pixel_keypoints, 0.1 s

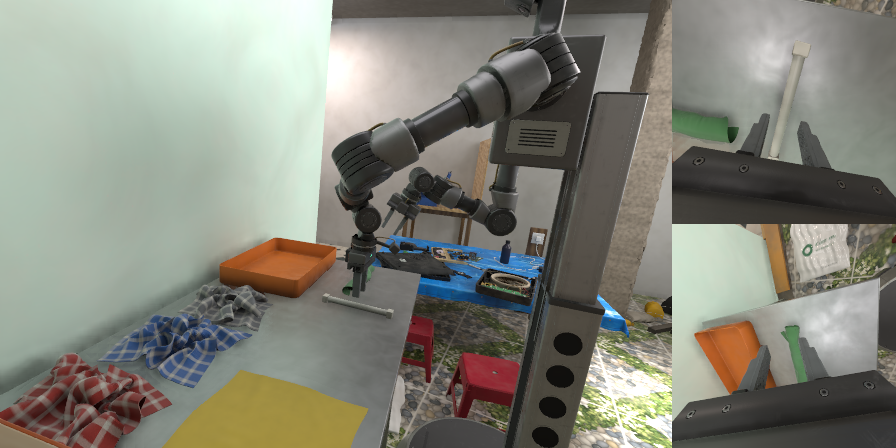R 199 15 1320, -46 82 34, 82 54 -20, 40. L 65 185 1014, -8 97 22, -38 18 -91, 40. Base. Camera 452, 8 -97 -21

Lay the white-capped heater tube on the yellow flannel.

R570464500 L526542503519608503525597503 B500500500
